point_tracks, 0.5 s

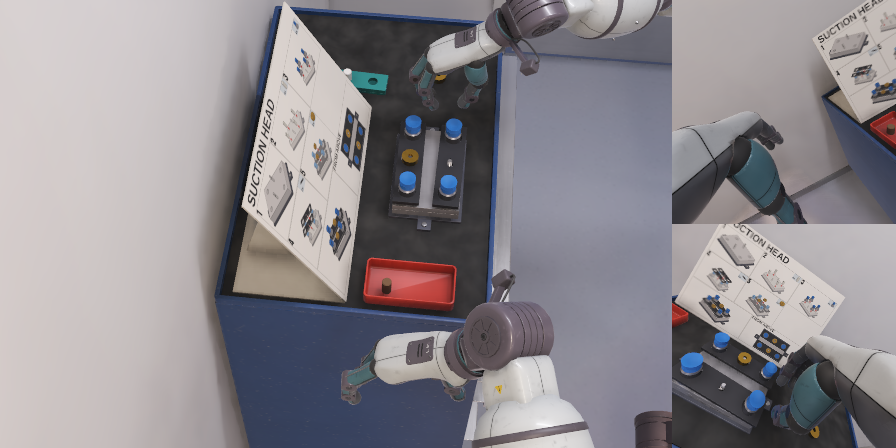R 199 -222 1830, -1 54 84, -99 -11 7, 35, tips 22 32 153, 33 84 154, 9 91 154. L 98 230 1458, 2 55 84, 100 6 -6, 119, tips 22 14 152, 30 -130 154, 6 -130 154. Base. Camera 2489, -2 -55 -84
0: (454.8, 50.5, 1.730)
1: (463.4, 98.6, 1.829)
2: (432.3, 95.3, 1.832)
3: (0.022, 0.032, 0.153)
4: (0.033, 0.084, 0.154)
5: (0.009, 0.091, 0.154)
10: (408.8, 349.2, 1.357)
11: (455.0, 390.5, 1.454)
12: (355.8, 383.8, 1.462)
13: (0.022, 0.014, 0.152)
14: (0.030, -0.130, 0.154)
15: (0.006, -0.130, 0.154)
base: (0.000, 0.000, 0.000)

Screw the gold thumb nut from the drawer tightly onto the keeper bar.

0: (448.1, 19.6, 1.822)
1: (453.7, 66.3, 1.922)
2: (429.9, 64.0, 1.925)
3: (0.022, 0.037, 0.152)
4: (0.033, 0.083, 0.154)
5: (0.009, 0.086, 0.154)
10: (408.8, 349.8, 1.356)
11: (455.0, 391.2, 1.453)
12: (355.7, 384.5, 1.461)
